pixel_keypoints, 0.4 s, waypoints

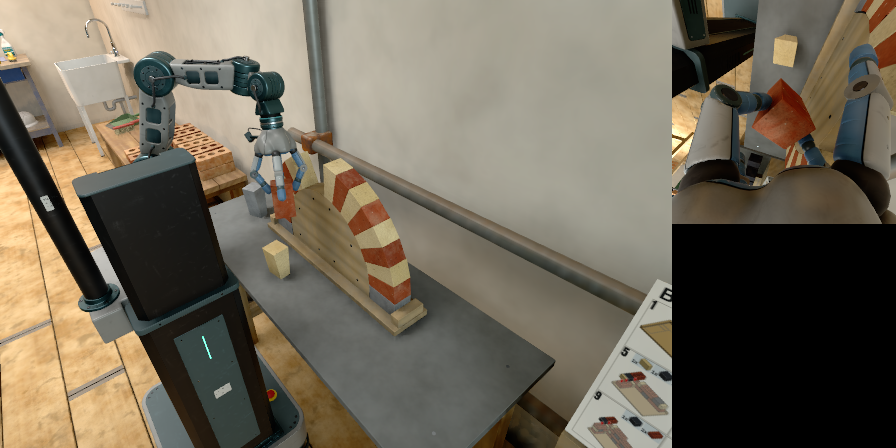R -149 -102 1105, 10 93 35, 98 -14 10, 51, tips 0 -34 156, 106 0 152, 0 36 157, -107 0 151. Base. Camera 821, -7 -83 -56

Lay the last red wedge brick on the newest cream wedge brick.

R439338514440407504459399514t500529486i495500503m500456474r508500504 B500500500
